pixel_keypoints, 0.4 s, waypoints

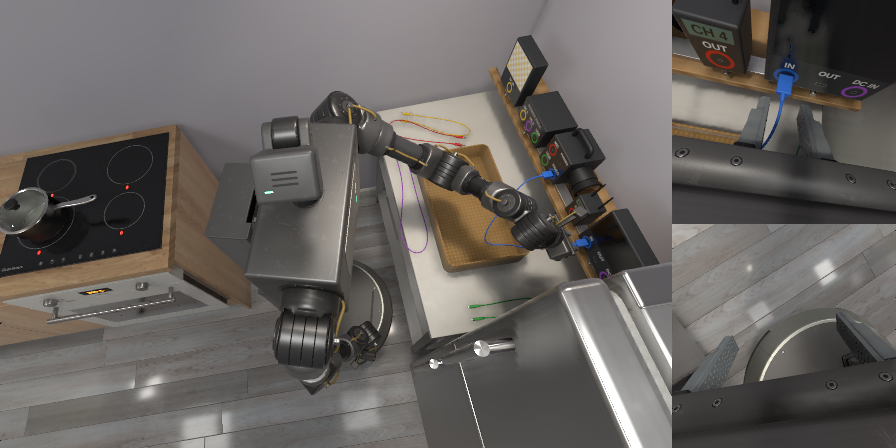R 66 540 1372, -23 71 67, -96 -26 -5, 110. L 627 48 934, 80 16 58, 15 89 -44, 32. Base. Camera 1968, -9 -42 -90

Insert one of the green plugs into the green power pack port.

R524681500 L698516489723539489716513490 B500500500
